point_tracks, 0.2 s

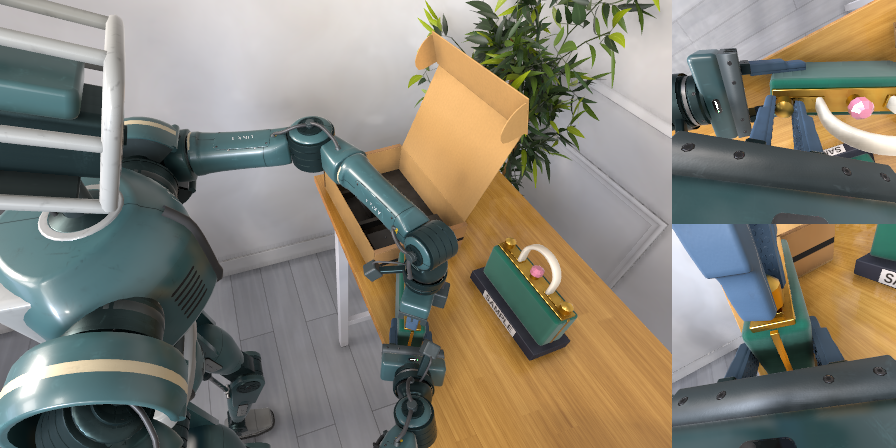R 150 209 789, 12 -48 87, 99 7 -10, 52. L 146 174 728, 3 68 73, 36 -69 63, 21. Base. Camera 777, -2 -68 -73
0: (411.7, 374.6, 0.685)
1: (391.0, 324.3, 0.793)
2: (426.7, 327.7, 0.785)
10: (421.6, 278.8, 0.640)
11: (415.4, 306.9, 0.741)
12: (410.2, 325.1, 0.715)
base: (0.000, 0.000, 0.000)

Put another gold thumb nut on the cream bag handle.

0: (410.8, 375.3, 0.687)
1: (392.6, 325.1, 0.794)
2: (423.3, 328.1, 0.788)
10: (422.3, 279.0, 0.641)
11: (416.7, 312.3, 0.734)
12: (410.8, 319.6, 0.724)
